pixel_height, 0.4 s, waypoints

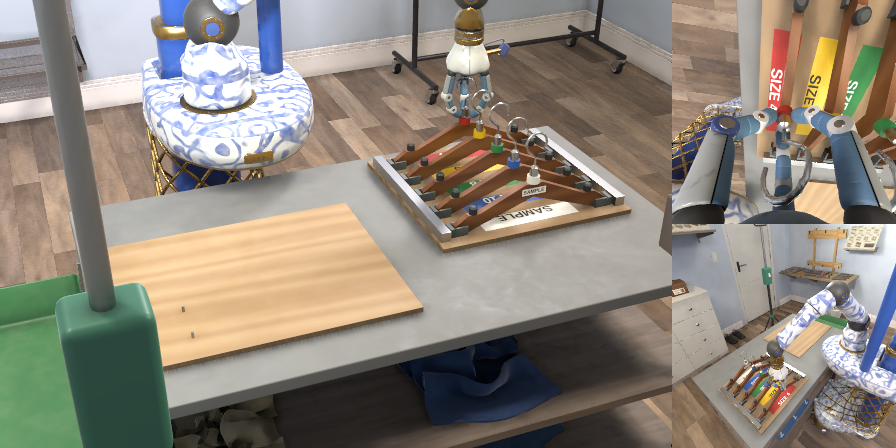R 255 801 1825, 0 100 0, -3 0 -100, 20, tips 0 -18 147, 16 9 146, -16 8 146. Base. Camera 921, -1 51 86, 100 2 0

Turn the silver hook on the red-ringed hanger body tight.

R464108120500398500501t500500500i500500500m500501500 B500500500
